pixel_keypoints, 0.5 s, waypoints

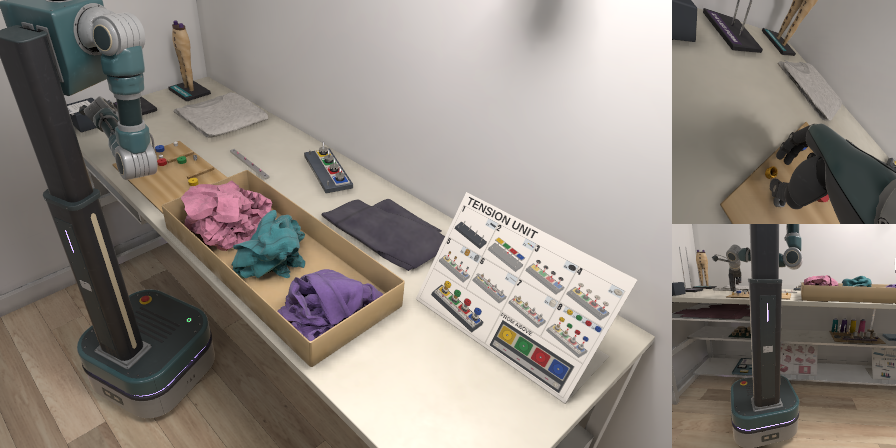R -707 -257 1975, 0 81 59, 47 -52 71, 28, tips 15 25 124, 24 68 125, 6 68 126, -10 40 66, -21 39 59. Base. Camera 1827, 0 -80 -60

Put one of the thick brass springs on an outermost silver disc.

R292351507293403505305392509t500501499i500500500m500500499r500499499l500500501 B500500500
